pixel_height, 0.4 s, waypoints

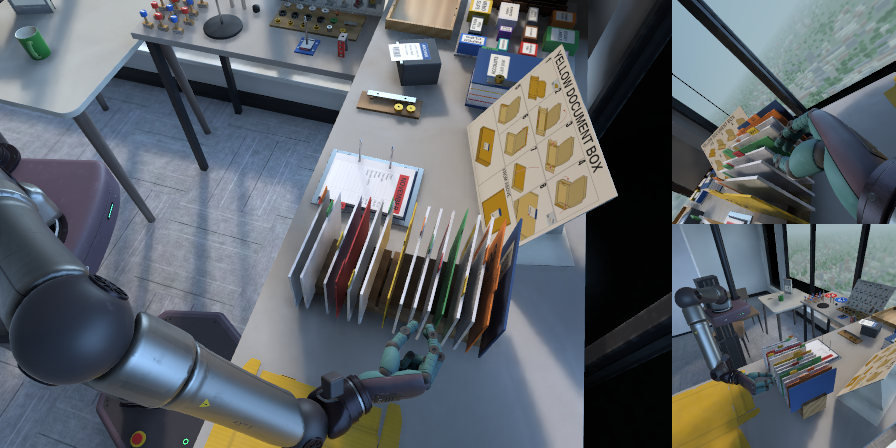R 125 699 238, 39 14 91, 92 0 -40, 9, tips 15 35 124, 23 59 125, 6 59 125, -10 40 66, -21 39 59. Base. Camera 882, -1 84 54, 100 2 0

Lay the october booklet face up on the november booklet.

R423313180500500500501t500500500i500500500m500500500r500500500l500500500 B500500500
